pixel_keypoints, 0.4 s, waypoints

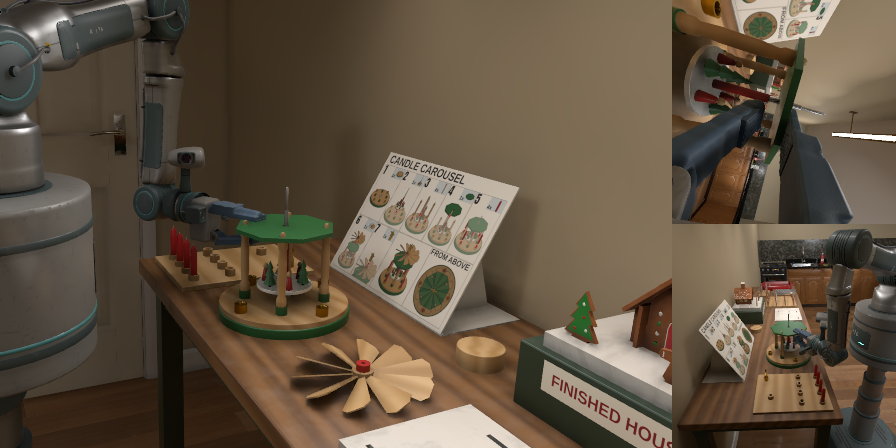R -151 -7 1271, 87 15 -47, 4 -97 -25, 24. Base. Camera 481, 5 -97 -25

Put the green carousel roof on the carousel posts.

R365476506413504505413475506 B500500500
